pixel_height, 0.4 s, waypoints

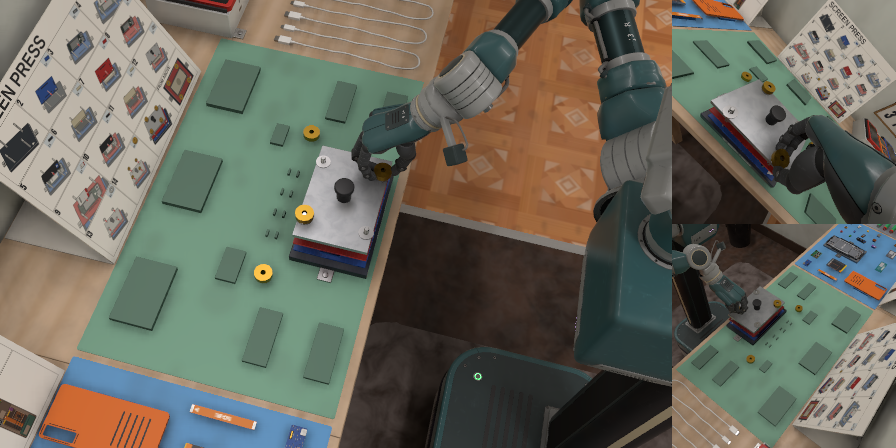R 96 965 647, 1 100 0, -100 1 3, 19, tips 13 29 124, 24 64 125, 6 62 124, -10 41 63, -21 39 57. Base. Camera 1051, 2 87 49, 100 -2 0

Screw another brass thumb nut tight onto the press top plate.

R381169086501599500485t506531487i498484495m499486495r500500496l501501497 B500500500
